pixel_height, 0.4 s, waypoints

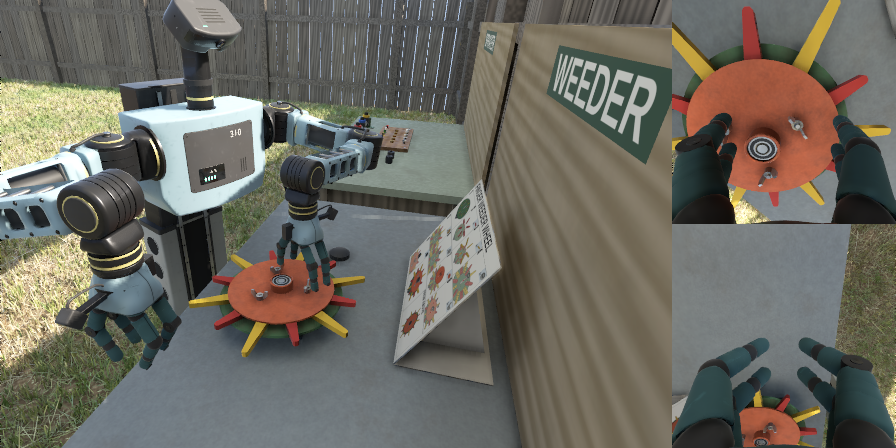R -263 421 418, 1 100 -2, -97 1 26, 30, tips 19 -23 131, 19 23 131, -19 23 131, -19 -23 131. L -56 494 733, 0 100 0, 66 0 -75, 107, tips 16 60 134, 19 -63 131, -19 -63 132, -19 63 132. Base. Camera 619, 1 46 89, 100 -3 0

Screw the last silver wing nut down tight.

R139346198500500500499t500500500i500500500m500499500r500500500 L303268126500494500490t503493498i500509500m500509499r500491500 B500500500
